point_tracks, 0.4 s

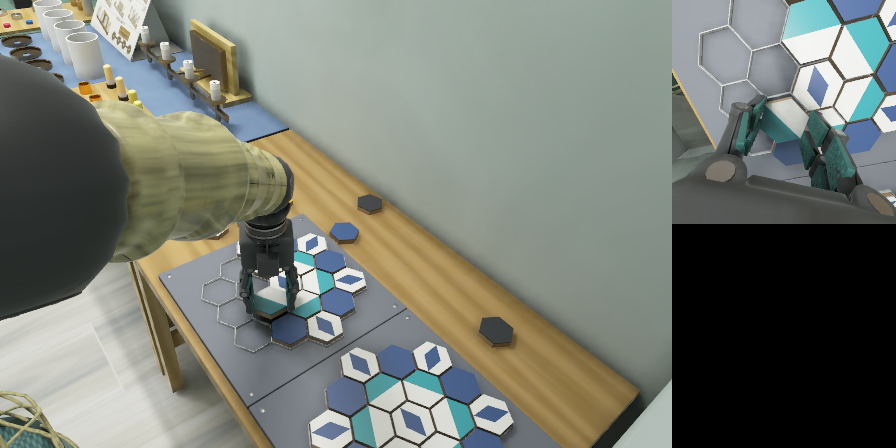R -112 120 837, -5 76 64, 99 -5 14, 55. Base. Camera 1488, 6 -77 -64
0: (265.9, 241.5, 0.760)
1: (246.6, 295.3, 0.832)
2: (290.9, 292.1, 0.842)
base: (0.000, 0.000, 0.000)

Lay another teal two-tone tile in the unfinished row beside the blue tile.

0: (265.9, 246.7, 0.768)
1: (247.4, 299.4, 0.840)
2: (290.2, 296.3, 0.850)
